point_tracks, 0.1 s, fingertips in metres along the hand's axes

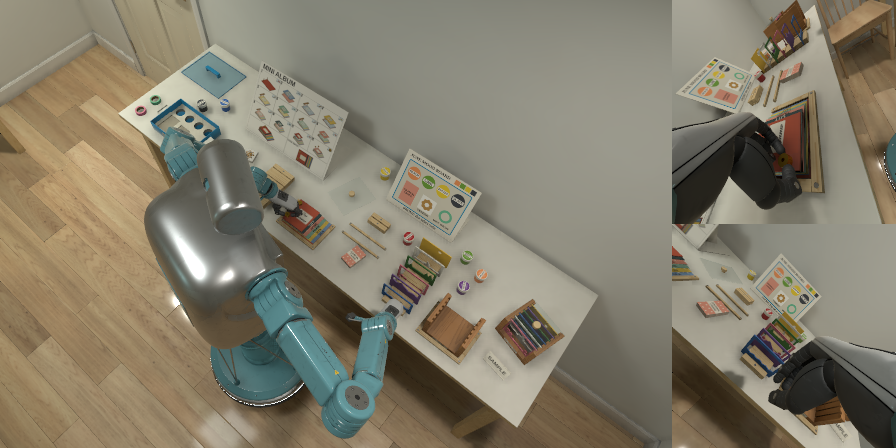R 157 290 1519, -1 49 87, 61 -69 39, 11, tips 15 33 125, 22 60 126, 4 60 125. L -177 -32 1858, -2 49 87, -99 -12 4, 9, tips 17 -29 107, 18 -64 108, 6 -43 74. Base. Camera 2438, 1 -49 -87
0: (391.2, 304.9, 1.414)
1: (383.8, 322.4, 1.513)
2: (389.7, 314.5, 1.525)
3 thumb: (0.015, 0.033, 0.125)
4 index: (0.022, 0.060, 0.126)
5 middle: (0.004, 0.060, 0.125)
10: (285.1, 197.2, 1.753)
11: (283.4, 214.0, 1.859)
12: (291.2, 214.9, 1.857)
13 thumb: (0.017, -0.029, 0.107)
14 index: (0.018, -0.064, 0.108)
15 middle: (0.006, -0.043, 0.074)
base: (0.000, 0.000, 0.000)

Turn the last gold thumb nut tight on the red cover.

0: (391.2, 304.9, 1.414)
1: (383.9, 322.4, 1.513)
2: (389.8, 314.5, 1.525)
10: (284.7, 197.2, 1.753)
11: (283.3, 215.5, 1.855)
12: (290.8, 213.2, 1.861)
13 thumb: (0.017, -0.030, 0.107)
